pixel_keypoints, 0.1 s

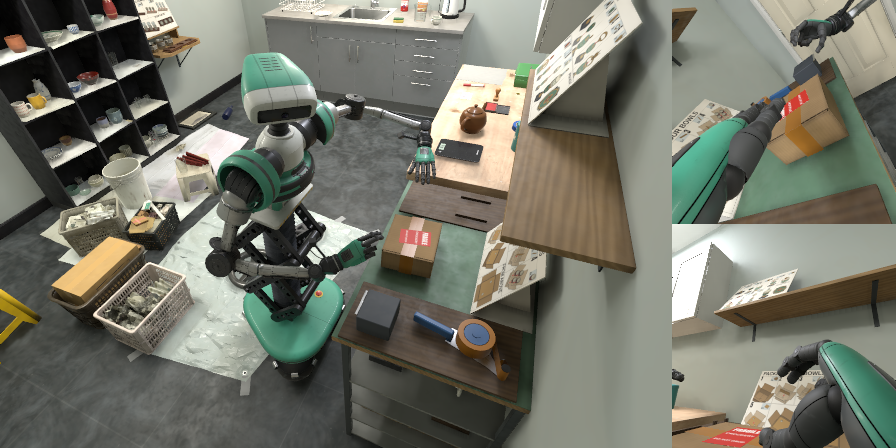R 128 58 1286, 78 -22 59, 45 -47 -76, 60, tips 15 9 124, 24 84 125, 7 84 126, -10 40 66, -22 39 60. L 346 -184 1575, -1 93 38, 16 -37 91, 30, tips 56 -104 75, 27 -144 97, 4 -153 102, -17 -142 102, -40 -123 85. Base. Camera 1930, -4 -74 -67

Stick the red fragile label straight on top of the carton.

done
